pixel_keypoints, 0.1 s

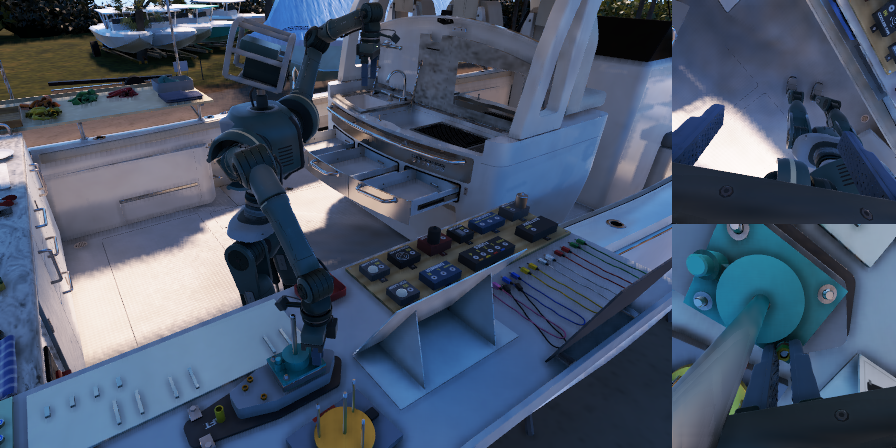R -42 308 1006, 0 86 51, 17 -50 85, 12. L 116 -512 1525, 0 86 51, -31 48 -82, 110. Base. Camera 865, 0 -86 -51

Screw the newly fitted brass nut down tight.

R480638500484707494478685506 L533228500 B500500500
